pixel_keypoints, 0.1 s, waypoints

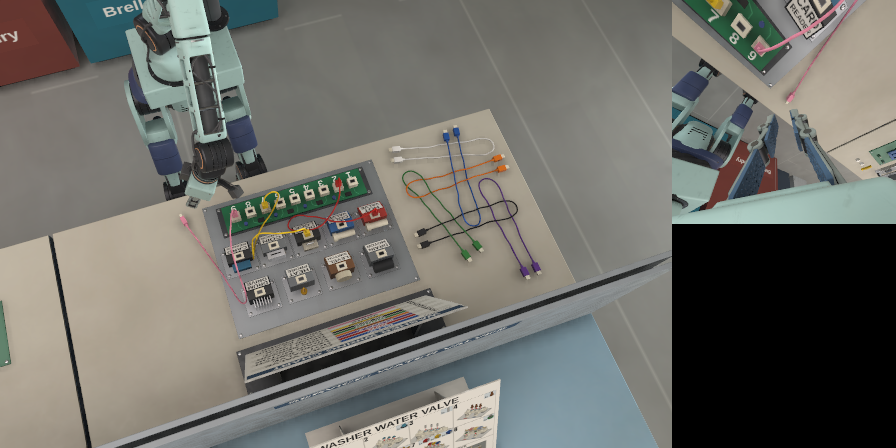R -356 -69 1511, -36 27 89, -16 92 -35, 24. Base. Camera 1550, 3 -37 -93

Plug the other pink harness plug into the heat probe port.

R362469515358461514346479517 B500500500
